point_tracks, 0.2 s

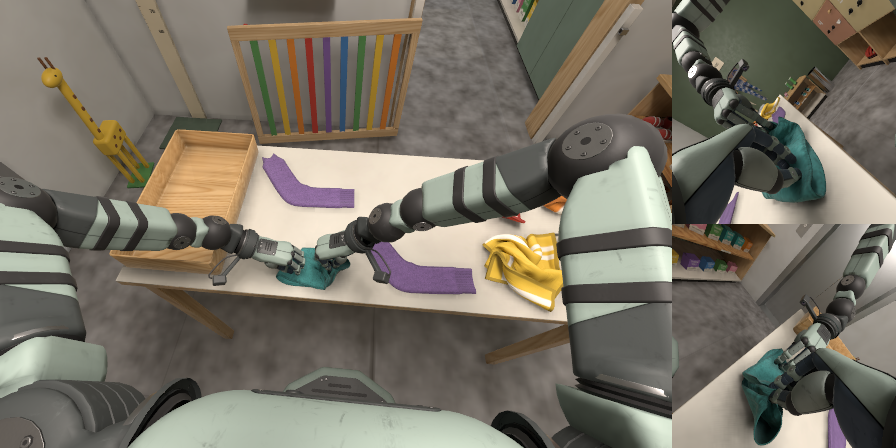R -13 93 677, -4 53 85, -100 -8 0, 0, tips 11 34 104, 18 40 105, 4 42 104, -11 38 103. L -101 110 713, 35 51 79, -93 10 35, 5, tips 13 -30 105, 18 -48 105, 3 -48 105, -11 -48 102. Base. Head 5 58. Camera 687, 0 -53 -85
0: (330.9, 238.6, 0.576)
1: (333.7, 265.0, 0.677)
2: (324.8, 264.2, 0.677)
3: (0.011, 0.034, 0.104)
4: (0.018, 0.040, 0.105)
5: (0.004, 0.042, 0.104)
6: (-0.011, 0.038, 0.103)
10: (265.8, 246.3, 0.619)
11: (287.7, 269.5, 0.718)
12: (297.2, 269.1, 0.709)
13: (0.013, -0.030, 0.105)
14: (0.018, -0.048, 0.105)
15: (0.003, -0.048, 0.105)
16: (-0.011, -0.048, 0.102)
base: (0.000, 0.000, 0.000)
head: (0.089, 1.014)

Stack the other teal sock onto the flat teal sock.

0: (324.1, 237.3, 0.574)
1: (329.2, 264.0, 0.676)
2: (320.3, 263.3, 0.676)
3: (0.017, 0.063, 0.089)
4: (0.015, 0.023, 0.096)
5: (0.004, 0.035, 0.100)
10: (265.8, 246.4, 0.620)
11: (287.4, 269.6, 0.719)
12: (297.5, 269.2, 0.709)
13: (0.012, -0.028, 0.105)
15: (0.003, -0.049, 0.105)
16: (-0.011, -0.049, 0.102)
